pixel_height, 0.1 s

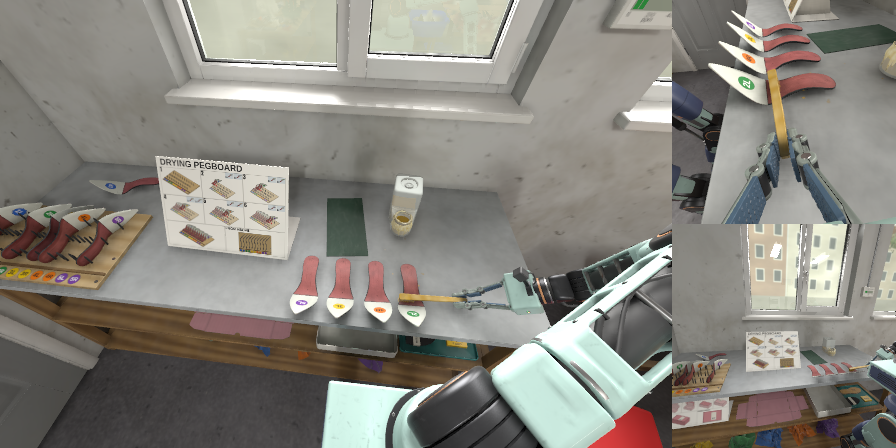R 357 731 352, -77 61 17, 7 -18 98, 13. Base. Head 6 49. Camera 762, 0 75 66, 100 0 0

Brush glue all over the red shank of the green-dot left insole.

R467300030500500500496 B500500500 E499500
